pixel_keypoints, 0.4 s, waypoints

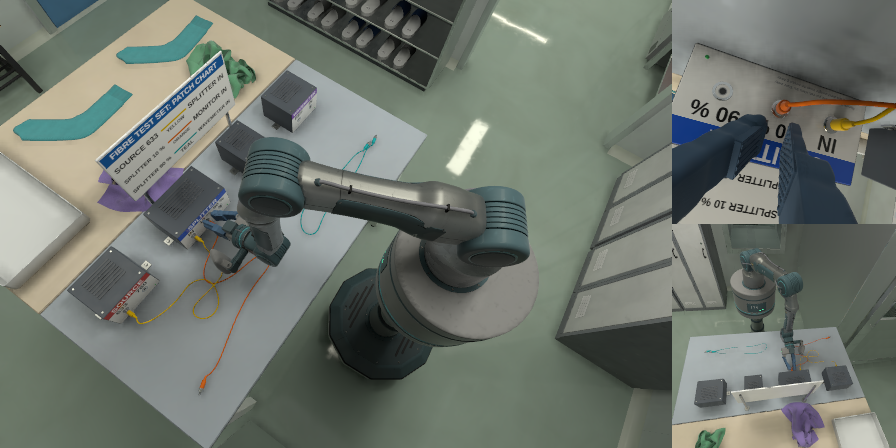R -372 -3 1066, -83 -27 49, -48 80 -37, 17. Base. Camera 1082, 8 -38 -92

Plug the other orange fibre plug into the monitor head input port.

R412517423379513424377533423 B500500500
